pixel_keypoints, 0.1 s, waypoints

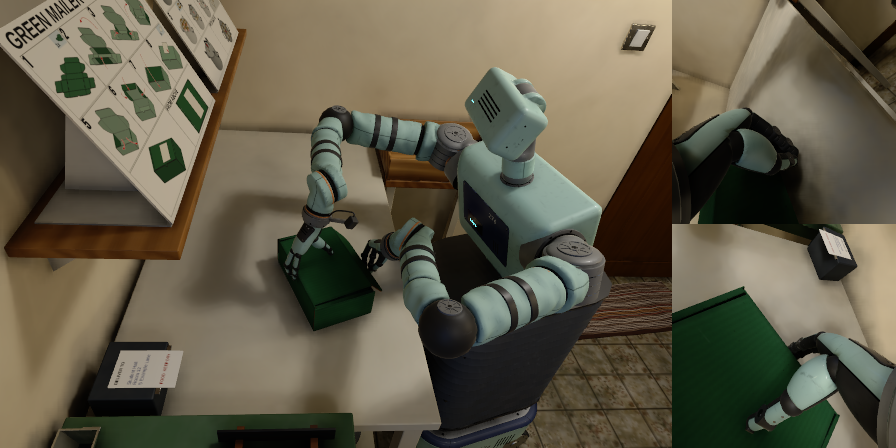R -54 90 1045, 21 62 75, -82 54 -21, 81, tips 15 -9 104, 18 93 102, 3 92 105. L 84 114 1136, -31 80 52, 41 60 -68, 0, tips 12 -35 104, 18 -42 105, 4 -41 105. Base. Camera 824, 8 -77 -64

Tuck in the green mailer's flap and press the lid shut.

R454514491491537489459574500t498499500i500492502m501497501 L545504485529565485525557485t501497499i500501499m500501500 B499500500
